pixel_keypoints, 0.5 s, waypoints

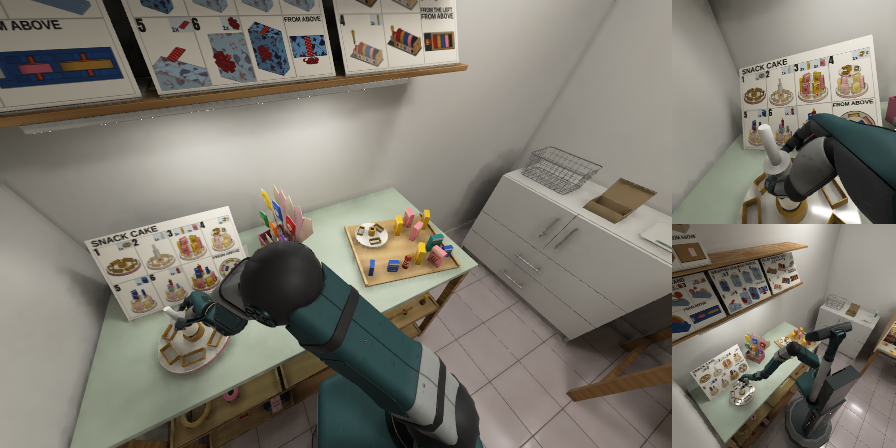R -451 272 648, -76 62 21, -33 -64 69, 21, tips 14 22 124, 15 71 125, 6 45 63. Base. Head -3 45. Camera 786, 0 -71 -70

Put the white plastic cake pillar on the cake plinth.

R372607506344647515346634498t502512498i502488497m500499500 B500500500
